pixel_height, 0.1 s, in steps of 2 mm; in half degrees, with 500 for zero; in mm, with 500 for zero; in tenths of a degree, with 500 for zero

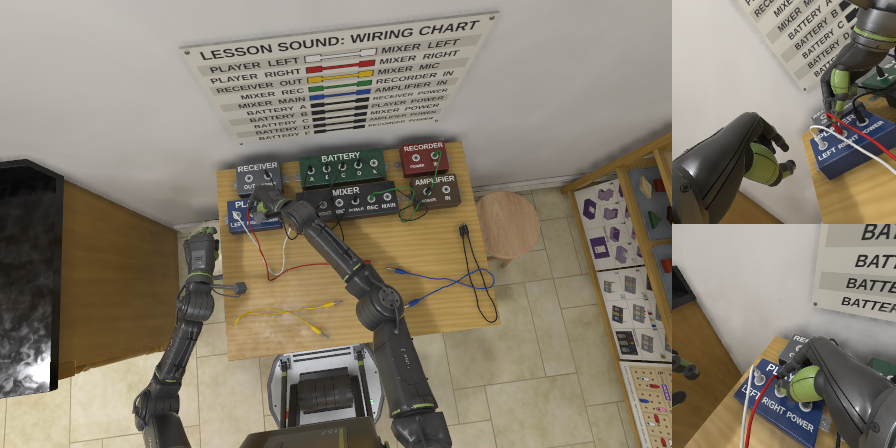R -249 1048 273, -60 78 -19, -31 0 95, 0, tips 14 40 125, 16 54 126, 6 44 67, -10 42 59, -21 41 54. L -338 1010 181, -6 87 48, 11 49 -87, 6, tips 15 -32 124, 15 -62 125, 6 -44 74, -10 -40 66, -22 -39 60. Base. Camera 1965, 0 98 21, 100 0 0

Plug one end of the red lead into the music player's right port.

R252209453500500499500t501508497i502489496m500500500r500500501l501500501 L214236477500500500501t500501500i499500500m500500500r500500500l500500500 B500500500
